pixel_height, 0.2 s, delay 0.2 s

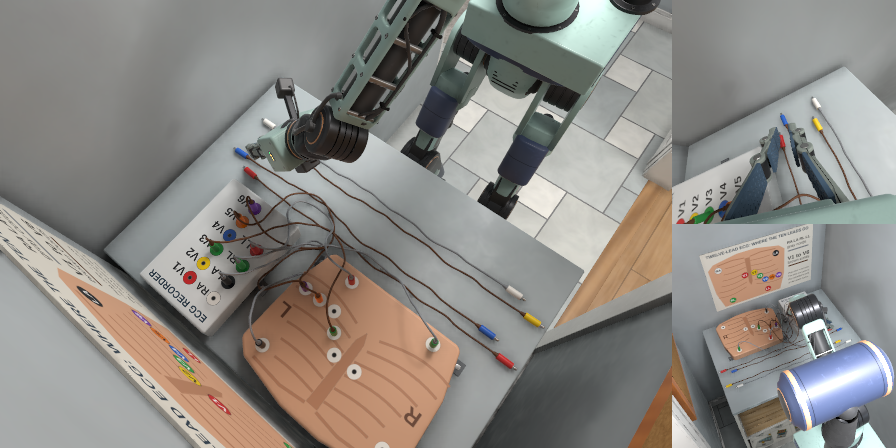R -180 732 469, -54 73 42, 73 16 67, 18. Base. Camera 828, -5 92 39, 100 5 0

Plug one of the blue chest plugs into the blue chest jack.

R263156054525483506500 B500500500
